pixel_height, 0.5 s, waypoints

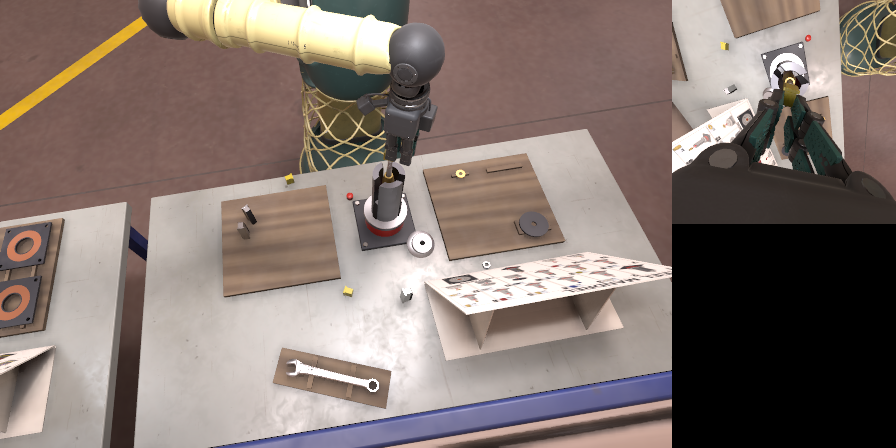R 88 659 492, -1 100 1, 39 0 92, 13. Base. Camera 993, -5 89 45, 100 6 0

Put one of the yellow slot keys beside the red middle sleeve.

R410165283499497499496 B500500500
